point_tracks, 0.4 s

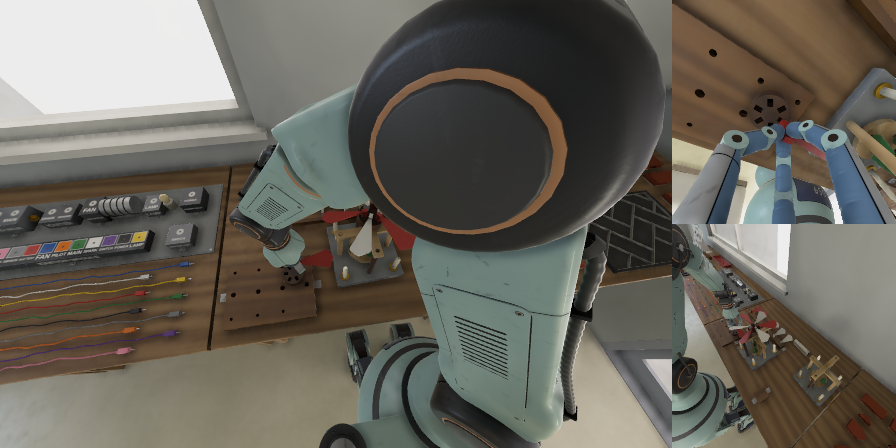R -111 105 609, 9 50 86, 98 -20 1, 4, tips 0 -8 145, 10 6 146, -9 4 146. Base. Camera 671, 0 -51 -86
0: (280.7, 243.4, 0.505)
1: (289.8, 262.7, 0.609)
2: (298.3, 260.9, 0.609)
3: (0.000, -0.008, 0.145)
4: (0.010, 0.006, 0.146)
5: (-0.009, 0.004, 0.146)
base: (0.000, 0.000, 0.000)

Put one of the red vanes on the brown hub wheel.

0: (281.3, 247.6, 0.506)
1: (291.0, 266.0, 0.609)
2: (298.3, 264.8, 0.609)
3: (0.000, -0.006, 0.144)
4: (0.001, 0.004, 0.142)
5: (0.000, 0.002, 0.142)
